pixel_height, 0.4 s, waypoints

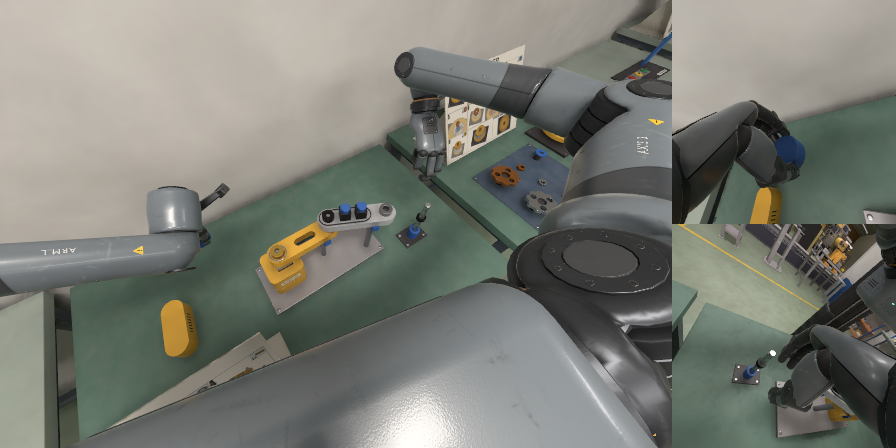R 232 465 465, 0 100 -1, 15 -1 -99, 40, tips 17 18 123, 26 75 124, 6 75 124, -13 40 66. L -343 515 287, 1 100 -1, 87 -1 -50, 43, tips 16 -17 124, 26 -76 125, 6 -77 124, -13 -42 56. Base. Camera 710, 0 85 52, 100 0 0

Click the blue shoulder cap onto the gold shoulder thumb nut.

R422165244501500499501t500500500i500500500m500500500r500500500 L249236216500541500486t506457484i498523494m500523492r500500500 B500500500
